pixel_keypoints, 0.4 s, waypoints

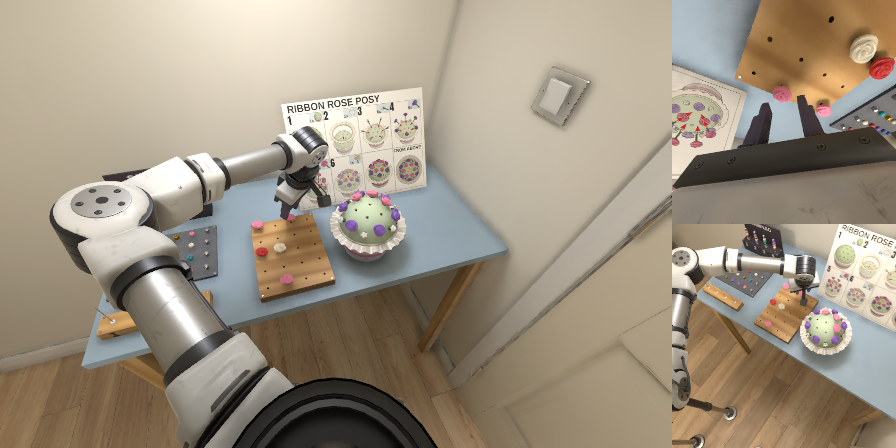R -124 -39 761, -30 53 79, -47 64 -61, 36. Base. Camera 1377, 0 -69 -72

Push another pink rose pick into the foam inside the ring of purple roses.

R463445525 B500500500
